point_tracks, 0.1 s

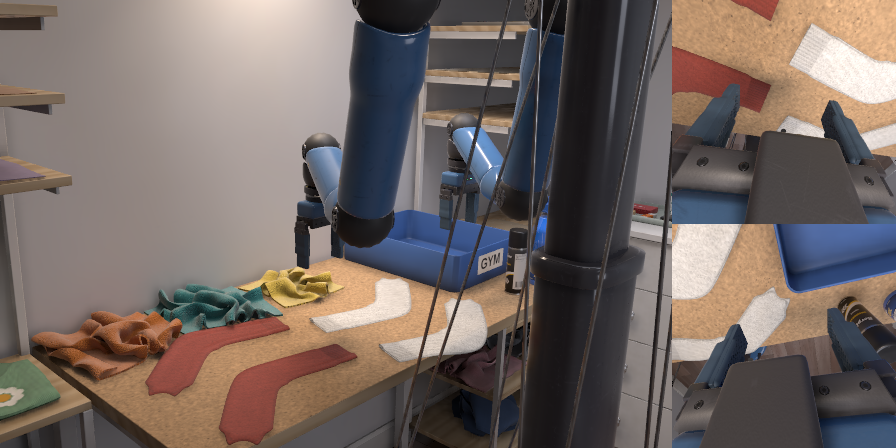R 298 -8 1684, -1 97 26, 73 -17 67, 90. L -32 69 1453, -1 97 26, 68 -18 71, 92. Base. Camera 615, 1 -97 -26
0: (460.4, 171.2, 1.654)
1: (443.4, 223.6, 1.648)
2: (471.0, 216.2, 1.721)
10: (320.0, 200.1, 1.422)
11: (337.7, 250.3, 1.492)
12: (300.5, 261.6, 1.413)
base: (0.000, 0.000, 0.000)

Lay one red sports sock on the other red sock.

0: (443.7, 174.3, 1.636)
1: (426.7, 227.0, 1.632)
2: (455.0, 219.7, 1.702)
10: (306.6, 203.1, 1.404)
11: (323.2, 253.7, 1.474)
12: (288.7, 265.5, 1.395)
